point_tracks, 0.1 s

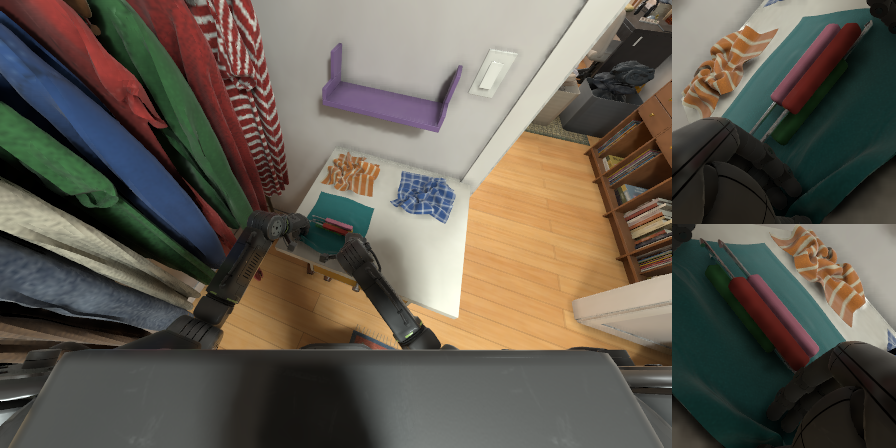R 42 90 731, -2 53 85, 14 -84 53, 18, tips 13 21 104, 18 52 106, 3 52 106, -11 52 102, -24 54 92. L -116 36 762, -2 53 85, -59 68 -44, 14, tips 13 -25 105, 18 -51 105, 3 -51 105, -10 -52 102, -23 -55 92. Base. Head 0 57. Camera 1497, 2 -54 -84
0: (351.0, 232.4, 0.630)
1: (347.3, 255.9, 0.721)
2: (348.6, 245.5, 0.741)
3: (0.013, 0.021, 0.104)
4: (0.018, 0.052, 0.106)
5: (0.003, 0.052, 0.106)
6: (-0.011, 0.052, 0.102)
7: (-0.024, 0.054, 0.092)
10: (296.3, 213.7, 0.660)
11: (297.6, 237.2, 0.755)
12: (304.1, 230.3, 0.769)
13: (0.013, -0.025, 0.105)
14: (0.018, -0.051, 0.105)
15: (0.003, -0.051, 0.105)
16: (-0.010, -0.052, 0.102)
17: (-0.023, -0.055, 0.092)
base: (0.000, 0.000, 0.000)
head: (0.001, 1.000)

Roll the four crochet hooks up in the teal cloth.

0: (351.5, 231.4, 0.633)
1: (347.9, 253.5, 0.727)
2: (348.8, 245.8, 0.742)
3: (0.013, 0.026, 0.104)
4: (0.018, 0.046, 0.106)
5: (0.003, 0.046, 0.106)
6: (-0.011, 0.047, 0.102)
7: (-0.023, 0.048, 0.092)
10: (297.0, 213.2, 0.663)
11: (299.2, 235.6, 0.760)
12: (303.8, 230.7, 0.770)
13: (0.013, -0.031, 0.105)
14: (0.018, -0.046, 0.105)
15: (0.003, -0.046, 0.105)
16: (-0.010, -0.047, 0.102)
17: (-0.023, -0.049, 0.092)
